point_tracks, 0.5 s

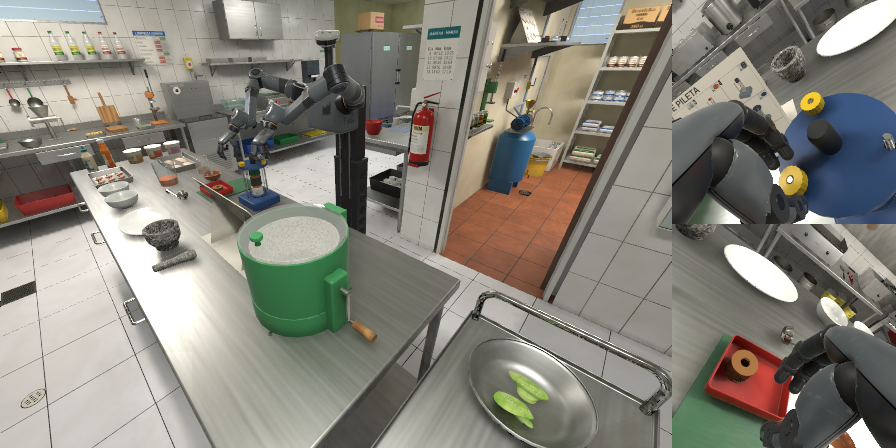R -594 -381 1566, 4 85 52, -82 33 -48, 40, tips 17 19 123, 26 75 125, 6 75 124, -13 40 66. L -356 -319 1353, 3 86 52, 56 -44 70, 37, tips 18 -21 123, 26 -74 124, 6 -74 124, -13 -41 60. Base. Camera 656, -3 -86 -51
0: (223.5, 133.1, 1.504)
1: (234.0, 153.8, 1.580)
2: (223.4, 156.1, 1.552)
3: (0.017, 0.019, 0.123)
4: (0.026, 0.075, 0.125)
5: (0.006, 0.075, 0.124)
6: (-0.013, 0.040, 0.066)
10: (257.1, 131.5, 1.291)
11: (265.8, 155.3, 1.373)
12: (256.9, 158.6, 1.333)
13: (0.018, -0.021, 0.123)
14: (0.026, -0.074, 0.124)
15: (0.006, -0.074, 0.124)
16: (-0.013, -0.041, 0.060)
base: (0.000, 0.000, 0.000)

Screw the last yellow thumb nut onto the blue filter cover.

0: (229.6, 136.8, 1.497)
1: (239.7, 157.4, 1.575)
2: (229.3, 159.9, 1.544)
3: (0.017, 0.018, 0.123)
10: (261.5, 125.5, 1.234)
11: (270.5, 150.6, 1.317)
12: (260.9, 154.1, 1.275)
13: (0.018, -0.020, 0.123)
14: (0.026, -0.075, 0.124)
15: (0.006, -0.076, 0.124)
16: (-0.013, -0.040, 0.066)
